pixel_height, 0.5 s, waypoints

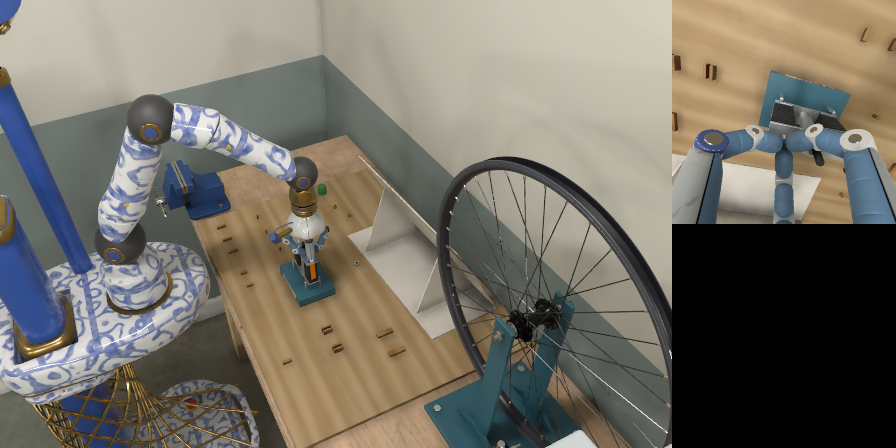R -108 1000 1021, 0 100 0, -18 0 98, 6, tips 0 -10 132, 10 6 132, -10 6 132. Base. Camera 1140, -3 66 75, 100 4 0

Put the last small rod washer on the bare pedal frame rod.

R309259128500500500494t500503498i496498497m504498497 B500500500
